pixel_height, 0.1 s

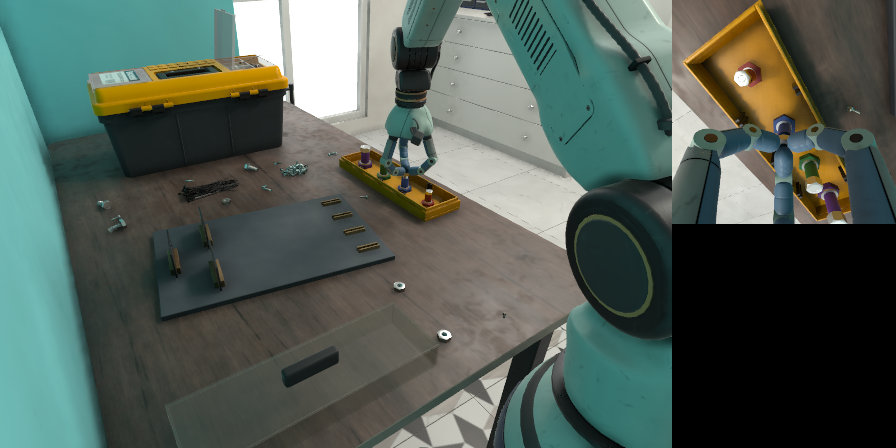R 143 406 846, 2 100 1, -88 1 48, 6, tips 0 -13 131, 11 6 131, -6 3 128. Base. Camera 453, -1 53 85, 100 1 0

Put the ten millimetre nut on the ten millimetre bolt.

R404174045500556501494t500505498i495497497m499500500 B500500500
